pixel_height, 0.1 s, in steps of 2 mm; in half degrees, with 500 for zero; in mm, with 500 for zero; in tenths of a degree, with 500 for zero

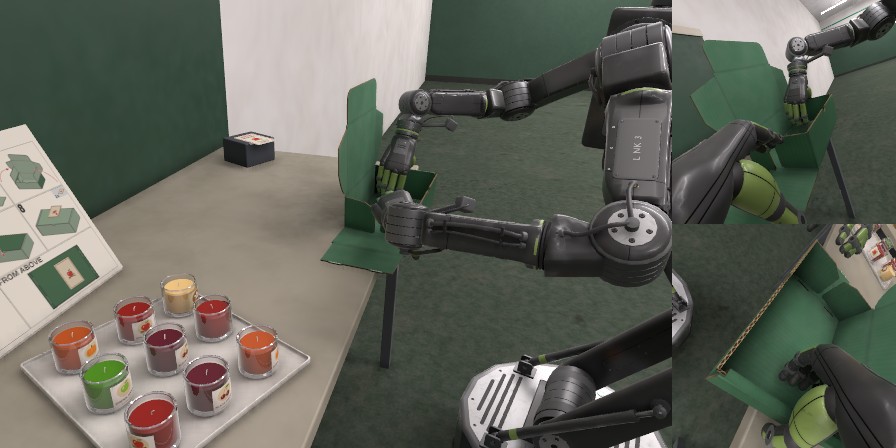R 176 450 1200, -1 96 27, -37 25 -89, 55, tips 15 12 124, 21 81 125, 4 82 125, -12 83 121, -27 85 109. L 149 414 885, 22 80 56, 25 51 -82, 96, tips 15 12 123, 21 -104 125, 4 -107 125, -13 -107 121, -28 -105 102. Base. Camera 1257, 1 42 91, 100 -2 0

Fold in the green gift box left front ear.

R399194396503500498503t500504500i501513500m500500500r500500500l500500500 L408243419503475470500t500500500i500498499m500499500r500500500l500500500 B500500500
